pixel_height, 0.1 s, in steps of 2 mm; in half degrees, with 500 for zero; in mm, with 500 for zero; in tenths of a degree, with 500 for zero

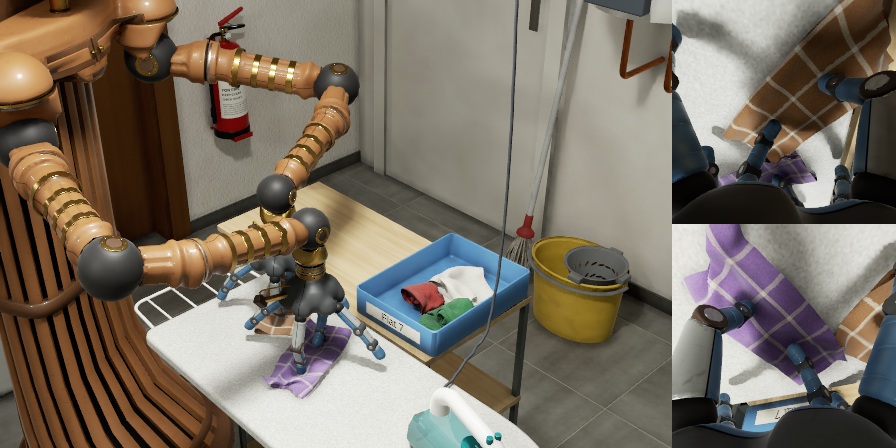R -72 1222 1537, 0 100 -2, 37 2 93, 63, tips 0 -63 186, 146 0 157, 1 20 179, -146 0 157. L -143 1227 1689, 0 100 -1, 16 1 99, 70, tips 0 70 178, 139 0 161, 0 -19 178, -138 0 162. Base. Camera 2124, -1 52 86, 100 2 0

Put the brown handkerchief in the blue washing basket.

R313347447505499499483t500516500i500500500m500500500r500500500 L282305446499500501501t500500500i501500499m500499501r498500499 B500500500
